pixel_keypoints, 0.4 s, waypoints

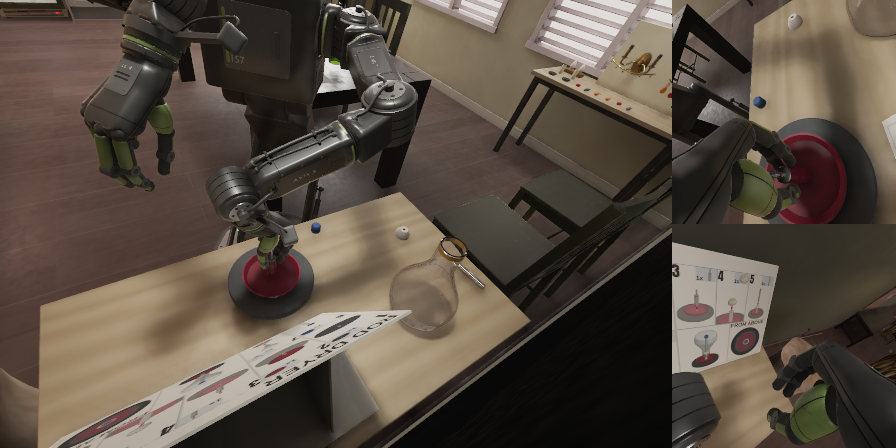R -249 -69 425, -14 68 72, -42 62 -67, 19, tips 15 30 124, 24 64 125, 6 64 125, -10 40 66, -21 39 59. L -135 75 654, -25 78 57, -53 38 -76, 20, tips 14 -30 125, 24 -64 125, 6 -66 127, -10 -43 56, -22 -42 51. Base. Camera 1379, 13 -69 -71

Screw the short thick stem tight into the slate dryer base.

R286292499329411503303436495t499500500i500500500m500499500r500500500l501500500 L433481500435565491434542505t500504500i500495500m500497499r500500507l501503506 B500500500
